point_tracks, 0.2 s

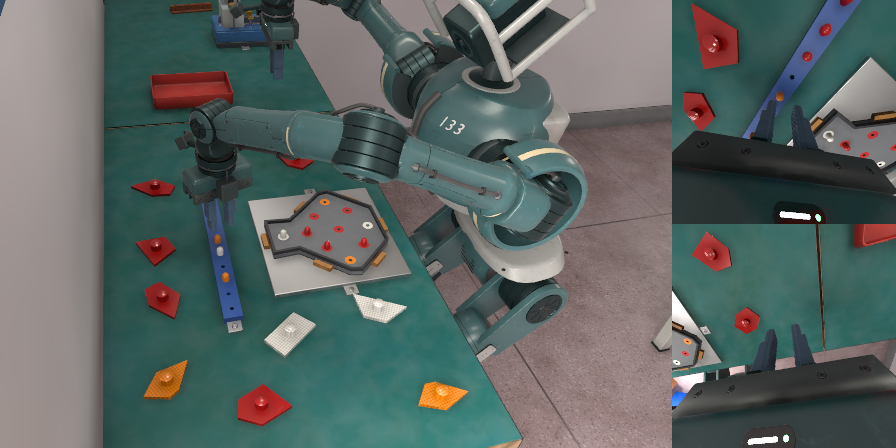R -134 -346 1306, -8 76 65, -29 -64 71, 22. L -212 -6 1062, -8 76 64, 80 -34 50, 22. Base. Camera 762, 8 -76 -64
0: (276.3, 17.0, 1.229)
1: (277.4, 73.8, 1.292)
2: (273.4, 65.5, 1.321)
10: (216.0, 165.9, 0.985)
11: (229.9, 216.1, 1.073)
12: (209.2, 223.8, 1.052)
base: (0.000, 0.000, 0.000)

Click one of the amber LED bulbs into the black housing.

0: (276.2, 17.0, 1.229)
1: (277.4, 73.8, 1.291)
2: (273.4, 65.5, 1.321)
10: (212.7, 171.9, 0.992)
11: (226.3, 221.4, 1.079)
12: (205.5, 229.1, 1.058)
